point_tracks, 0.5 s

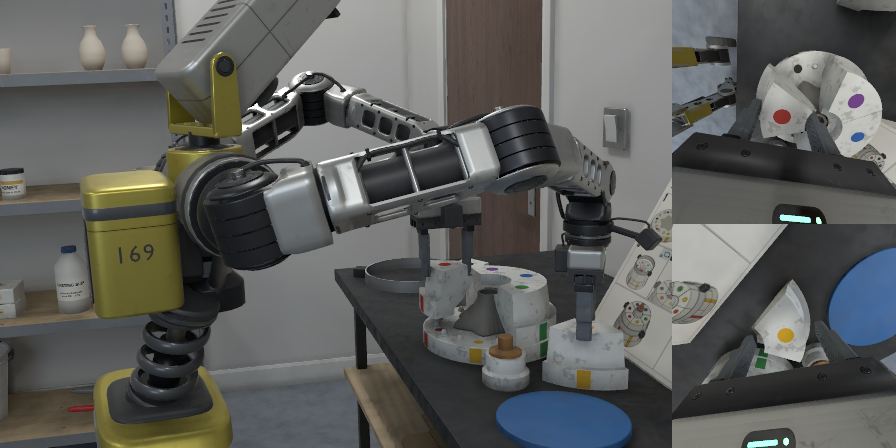R 369 144 1122, 4 98 19, -36 19 -91, 83. L 188 74 1296, 5 98 20, 98 -8 16, 61. Base. Camera 464, -4 -98 -20
0: (586.8, 241.5, 1.099)
1: (587.1, 310.5, 1.169)
2: (582.7, 332.2, 1.075)
10: (444.0, 196.7, 1.272)
11: (468.1, 264.1, 1.302)
12: (422.5, 268.3, 1.289)
base: (0.000, 0.000, 0.000)

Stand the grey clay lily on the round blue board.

0: (540.5, 204.3, 1.149)
1: (537.4, 274.3, 1.210)
2: (542.4, 288.0, 1.135)
10: (422.0, 186.1, 1.370)
11: (441.6, 249.3, 1.399)
12: (405.6, 252.5, 1.388)
